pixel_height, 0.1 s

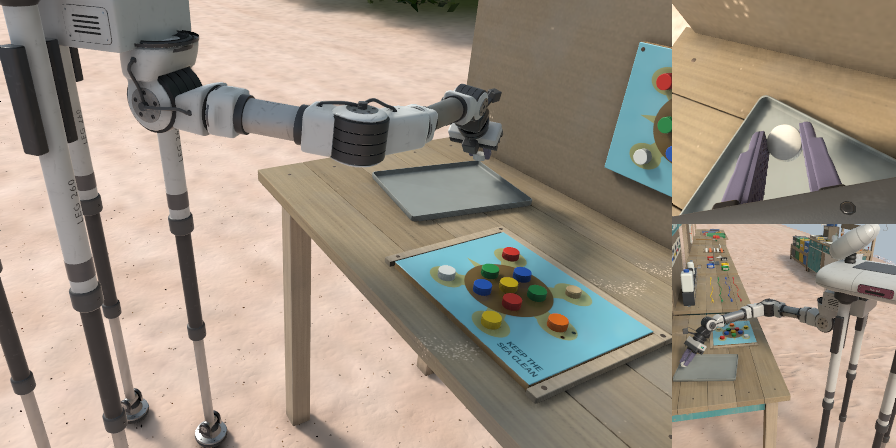R 364 500 1273, 35 72 59, 86 0 -51, 28. Base. Camera 570, 1 49 87, 100 -3 0

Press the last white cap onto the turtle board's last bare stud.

R488155082500513500472 B500500500
